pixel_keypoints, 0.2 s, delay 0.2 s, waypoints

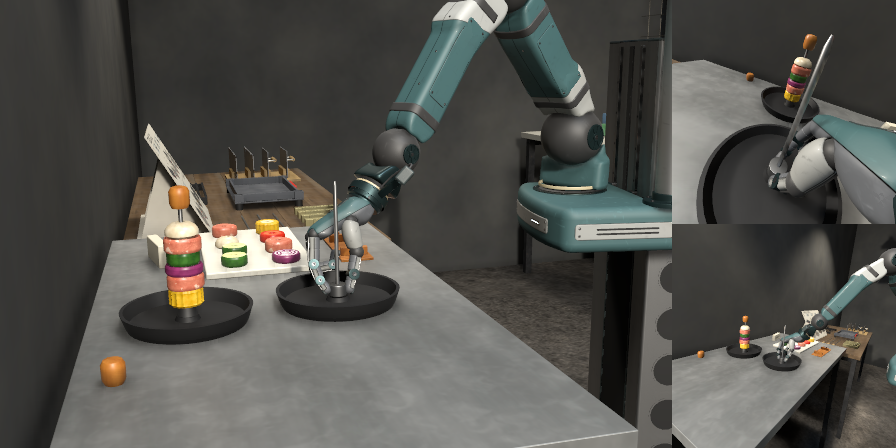R 0 90 1104, 8 97 -22, -99 5 -12, 10, tips 11 29 125, 18 62 125, 7 44 70. Base. Camera 1200, -3 -98 -21

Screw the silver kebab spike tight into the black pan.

R493471500512586500487589499t503495500i498506500m500500500 B500500500
